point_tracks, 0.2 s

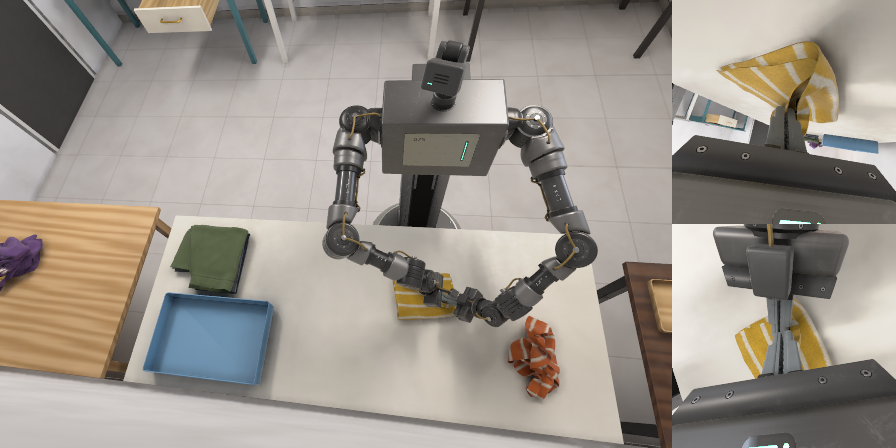R 381 262 1344, 54 41 73, -19 91 -37, 2. L 406 275 1383, -54 -4 84, -53 79 -30, 3. Base. Camera 2270, -12 -42 -90
0: (429.9, 286.8, 1.256)
1: (442.1, 293.2, 1.348)
2: (441.6, 299.4, 1.340)
10: (473.4, 305.3, 1.283)
11: (444.2, 300.5, 1.380)
12: (446.9, 295.2, 1.387)
base: (0.000, 0.000, 0.000)

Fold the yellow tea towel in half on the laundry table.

0: (429.9, 286.7, 1.256)
1: (442.2, 293.1, 1.348)
2: (441.6, 299.4, 1.340)
10: (473.4, 305.0, 1.283)
11: (444.3, 300.1, 1.381)
12: (446.9, 295.2, 1.387)
